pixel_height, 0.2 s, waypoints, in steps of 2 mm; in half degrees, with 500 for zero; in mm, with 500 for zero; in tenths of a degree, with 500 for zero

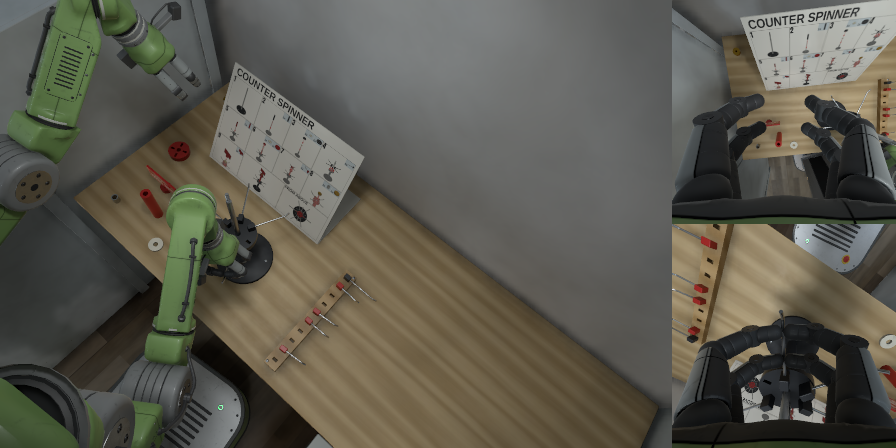R -166 954 331, 11 99 -7, -98 12 17, 0, tips 18 -9 130, 18 8 130, -18 8 130, -18 -9 130. L -259 702 643, 25 94 23, 67 0 -74, 44, tips 18 30 147, 18 -30 146, -18 -30 146, -18 30 146. Base. Camera 1938, 7 90 43, 100 -8 0

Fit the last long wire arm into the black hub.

R226266494500500500510t500495500i500506500m500506500r500495500 L178077618500500500501t500500499i500500500m500500500r500500500 B500500500
